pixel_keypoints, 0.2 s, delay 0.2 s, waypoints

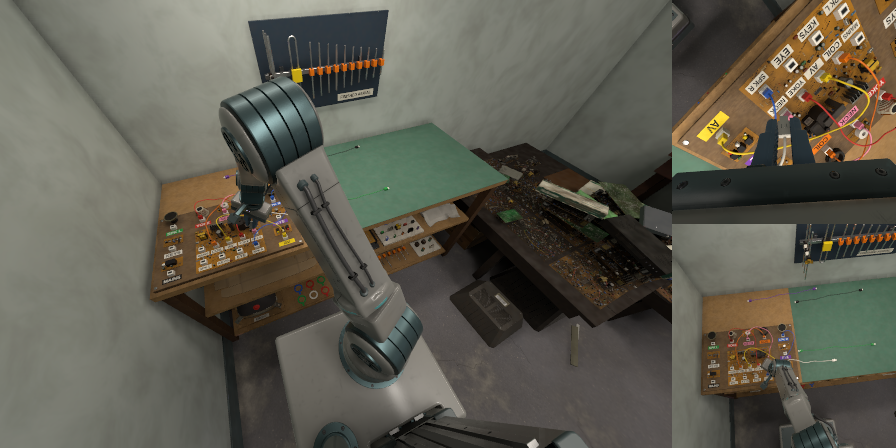R -289 -3 767, -31 52 80, -91 -40 -10, 13. Base. Camera 745, 0 -62 -78

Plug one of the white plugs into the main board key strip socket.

R389487454399508476392508475 B500500500
